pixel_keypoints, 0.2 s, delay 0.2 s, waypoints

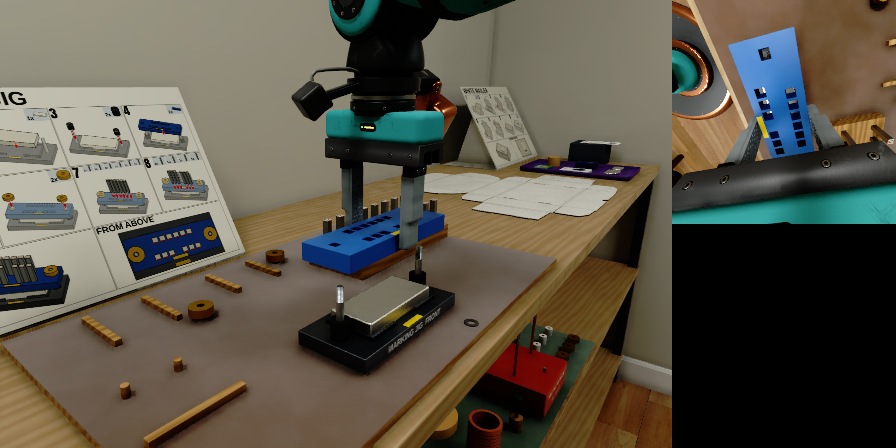R 46 6 481, 1 96 28, -77 -18 62, 58. Camera 258, -1 -96 -28

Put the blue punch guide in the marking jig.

R550353502576538509523518496
